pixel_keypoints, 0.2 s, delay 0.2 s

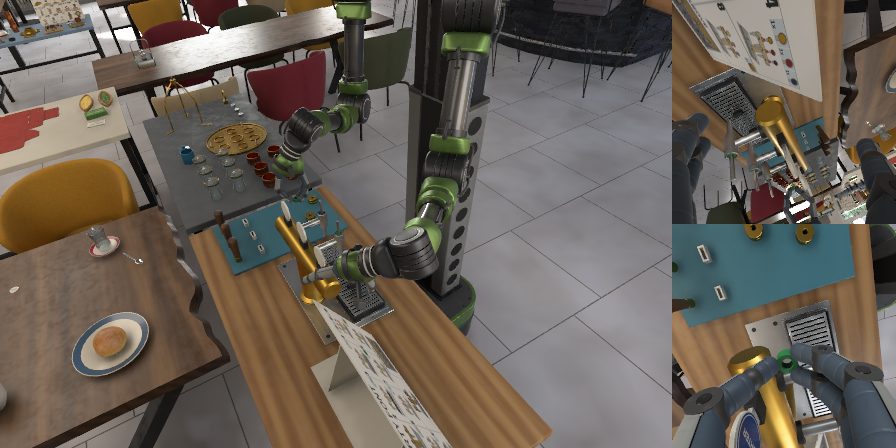R -126 -84 1270, 9 73 67, 95 -27 16, 10, tips 0 -13 146, 12 14 147, -12 13 147. L 7 131 931, -29 39 87, -96 -13 -26, 126, tips 0 75 146, 12 -74 147, -12 -74 147. Base. Camera 1003, -8 -75 -66

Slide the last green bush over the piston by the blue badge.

R474401463477453465483450467t500507497i500495498m500495498 L520562500t500500499i500500500m500499500 B500500500
